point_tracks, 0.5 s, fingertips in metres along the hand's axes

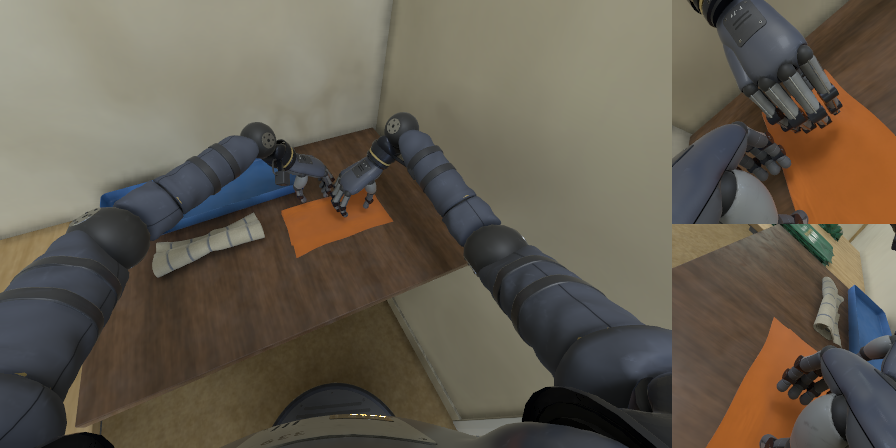R 50 -42 716, 0 60 80, -92 31 -23, 46, tips 15 16 124, 21 77 125, 4 77 125, -12 78 122, -28 79 109. L -58 -78 743, 0 60 80, -92 31 -23, 46, tips 15 -16 124, 21 -77 125, 4 -78 125, -12 -78 122, -28 -79 109. Base. Head -5 53. Camera 604, 0 -60 -80
0: (357.3, 172.5, 0.619)
1: (365.7, 203.2, 0.723)
2: (342.6, 210.6, 0.708)
3 thumb: (0.015, 0.016, 0.124)
4 index: (0.021, 0.077, 0.125)
5 middle: (0.004, 0.077, 0.125)
6 ring: (-0.012, 0.078, 0.122)
7 little: (-0.028, 0.079, 0.109)
10: (310.0, 159.3, 0.647)
11: (301.8, 197.5, 0.736)
12: (324.8, 190.6, 0.750)
13 thumb: (0.015, -0.016, 0.124)
14 index: (0.021, -0.077, 0.125)
15 middle: (0.004, -0.078, 0.125)
16 ring: (-0.012, -0.078, 0.122)
17 little: (-0.028, -0.079, 0.109)
base: (0.000, 0.000, 0.000)
head: (-0.081, 0.931)

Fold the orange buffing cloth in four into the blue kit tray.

0: (340.5, 188.0, 0.637)
1: (351.1, 215.9, 0.741)
2: (328.2, 223.2, 0.726)
7 little: (-0.028, 0.080, 0.109)
10: (327.1, 165.1, 0.683)
11: (317.3, 200.6, 0.773)
12: (339.0, 194.1, 0.787)
13 thumb: (0.015, -0.017, 0.124)
17 little: (-0.028, -0.080, 0.109)
